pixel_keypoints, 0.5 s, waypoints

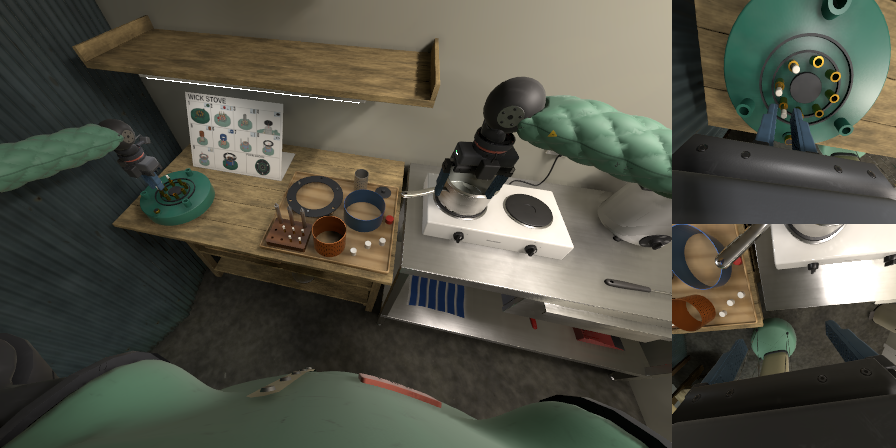R 306 -78 601, 0 60 80, 100 7 -5, 110. L -653 -140 914, 0 60 80, 97 18 -14, 20. Base. Camera 1557, 0 -60 -80

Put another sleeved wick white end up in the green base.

R650387499599447499654452499 L296396411326441420312437422 B500500500
